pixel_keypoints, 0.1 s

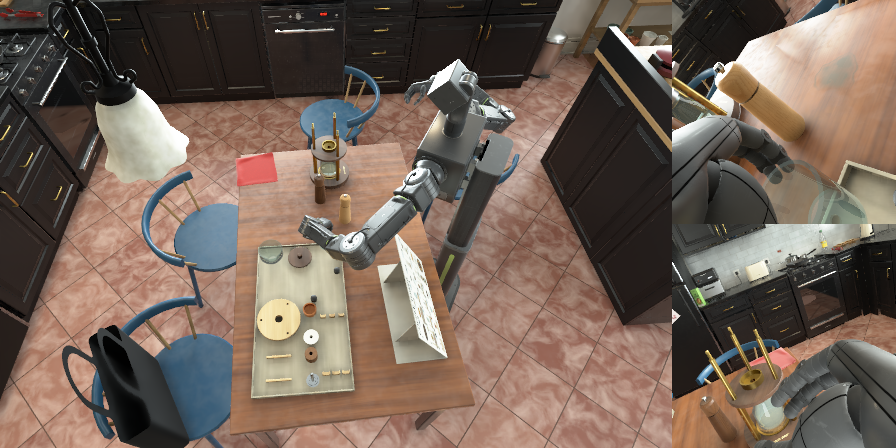R 332 -541 1765, -46 89 -1, -84 -43 31, 27, tips 13 20 105, 18 59 106, 3 59 106, -11 60 102, -23 61 92. L -44 46 1673, 0 58 81, -45 73 -52, 50, tips 12 -6 105, 20 -68 105, 5 -68 105, -8 -34 48, -18 -34 44. Base. Camera 1516, 0 -58 -81

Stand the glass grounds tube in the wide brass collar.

R586280500t500500500r500499500l500500500 L488466494486500496491485492t501477497i499512499m500512498r500499500l500499500 B500500500
